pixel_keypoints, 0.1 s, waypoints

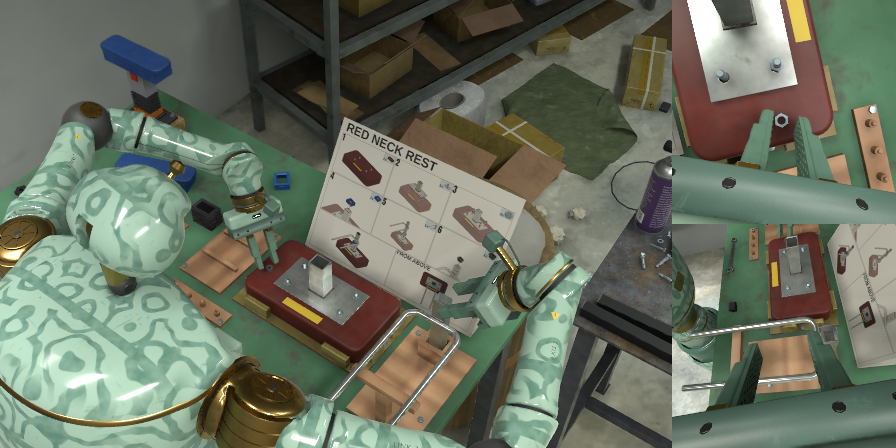R 193 125 1317, -61 19 77, 54 -61 58, 47. L -142 73 1637, 22 90 38, -89 35 -30, 22. Base. Camera 1298, -2 -70 -72

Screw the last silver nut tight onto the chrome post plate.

R672598501 L420477482420556494441543496 B500501499
